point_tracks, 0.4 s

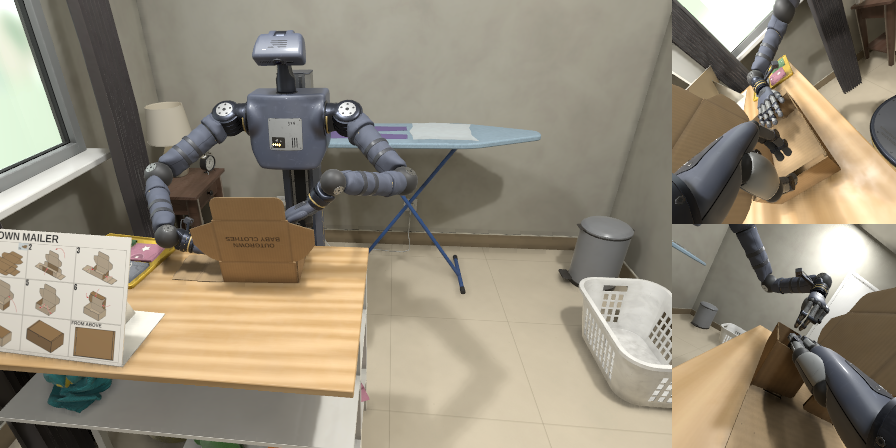R -320 117 1366, 58 69 44, 81 -45 -37, 27, tips 47 106 74, 26 143 97, 4 153 102, -17 145 98, -40 123 85. L -118 41 1296, -3 88 47, 100 6 -5, 25, tips 15 -27 124, 23 -67 125, 7 -67 125, -10 -40 65, -22 -39 57. Base. Camera 745, -3 -88 -47
0: (209.0, 234.2, 1.313)
1: (230.1, 262.5, 1.375)
2: (240.8, 256.4, 1.358)
3: (0.047, 0.106, 0.074)
4: (0.026, 0.143, 0.097)
5: (0.004, 0.153, 0.102)
6: (-0.017, 0.145, 0.098)
7: (-0.040, 0.123, 0.085)
10: (296.0, 200.8, 1.240)
11: (303.8, 237.0, 1.295)
12: (289.0, 236.0, 1.297)
13: (0.015, -0.027, 0.124)
14: (0.023, -0.067, 0.125)
15: (0.007, -0.067, 0.125)
16: (-0.010, -0.040, 0.065)
17: (-0.022, -0.039, 0.057)
base: (0.000, 0.000, 0.000)

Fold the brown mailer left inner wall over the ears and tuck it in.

0: (211.2, 232.1, 1.311)
1: (231.6, 260.9, 1.373)
2: (243.1, 254.5, 1.355)
3: (0.051, 0.103, 0.077)
6: (-0.018, 0.145, 0.098)
10: (273.6, 213.9, 1.263)
11: (284.8, 248.5, 1.317)
12: (270.1, 248.3, 1.321)
13: (0.015, -0.027, 0.125)
16: (-0.010, -0.040, 0.066)
17: (-0.021, -0.039, 0.059)
